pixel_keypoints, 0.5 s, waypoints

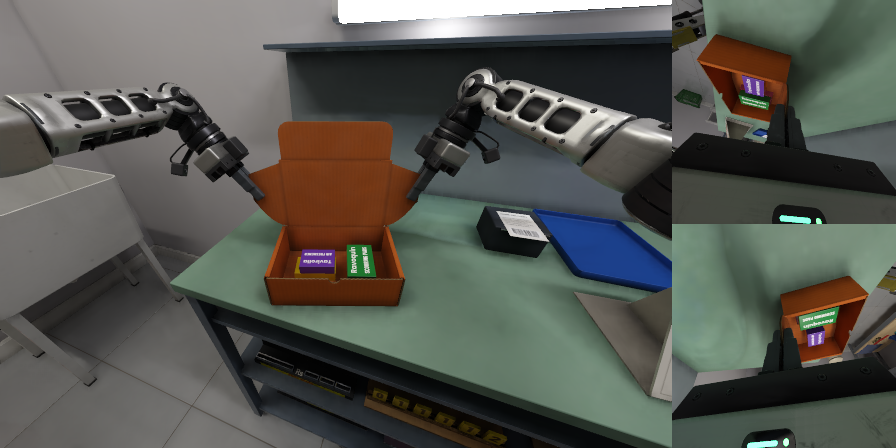R 168 -67 492, -41 77 49, -2 53 -85, 2. L -171 -68 495, 59 69 42, 2 -53 85, 2. Base. Head 1 34. Camera 1248, 0 -83 -56

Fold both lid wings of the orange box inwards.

R614382448575455471575459483 L374392438422455470422460482 B500500500 E500500
